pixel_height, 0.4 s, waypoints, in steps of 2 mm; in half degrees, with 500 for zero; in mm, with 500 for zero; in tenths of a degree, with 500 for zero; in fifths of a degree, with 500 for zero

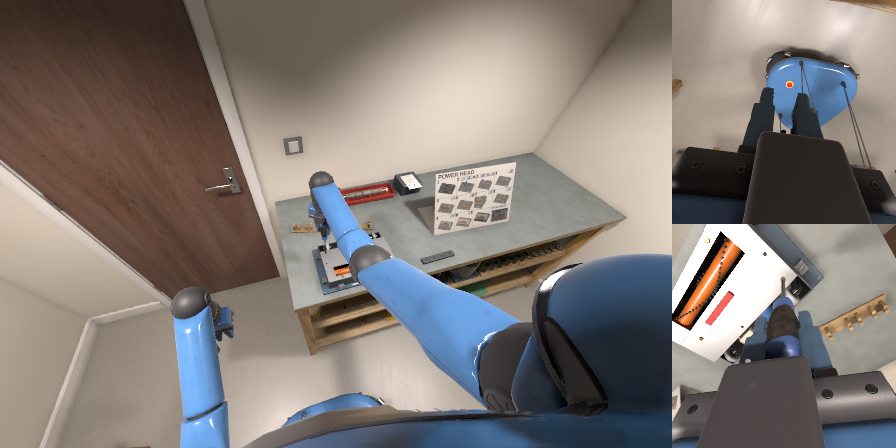R -45 708 589, 0 100 1, -94 0 34, 30. L -331 762 227, 0 100 0, 96 0 27, 22. Base. Head -16 49. Camera 1767, 0 76 66, 100 0 0

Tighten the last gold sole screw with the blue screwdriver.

R323228528500604500470 L224332502 B500500500
